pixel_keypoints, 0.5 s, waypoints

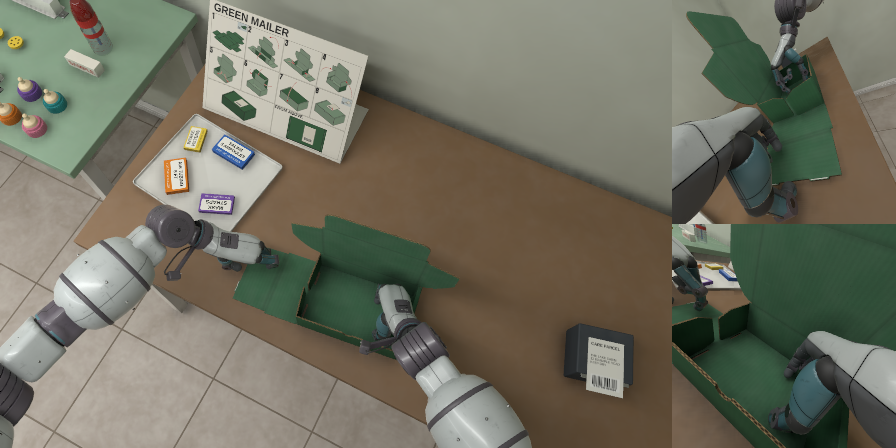R 98 212 1256, -22 38 90, 8 -91 40, 38, tips 22 18 153, 21 97 154, 9 54 93. L -198 102 1308, 15 39 91, -99 7 14, 37, tips 23 -19 142, 22 -98 144, 9 -54 93. Base. Camera 1260, 0 -40 -92

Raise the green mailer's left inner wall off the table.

R556620511540654511540623509t500502500i500502501m500500500 L402534501405561501431559501t500500500i499500500m500499499 B500500500
